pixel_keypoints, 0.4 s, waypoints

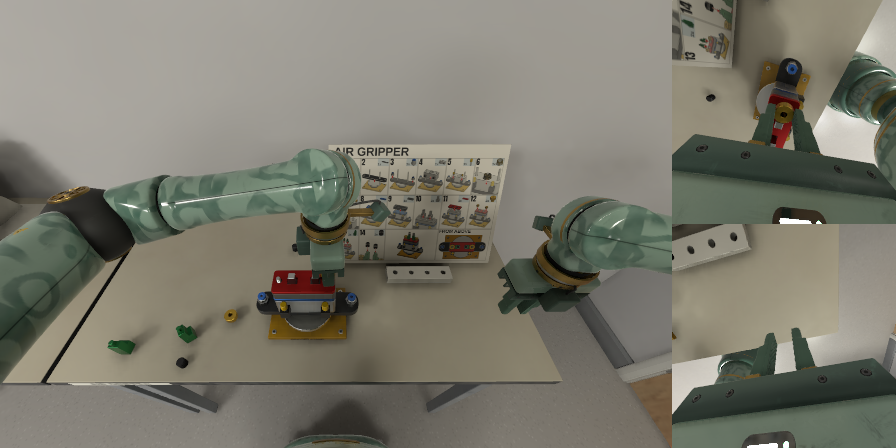R 321 148 474, 0 67 74, 100 -1 0, 23. L -14 88 480, 0 67 74, 7 74 -67, 25. Base. Head 0 48. Camera 593, 0 -67 -74

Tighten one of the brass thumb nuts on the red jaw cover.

R717568500 L488506500491592489490550510 B500500500
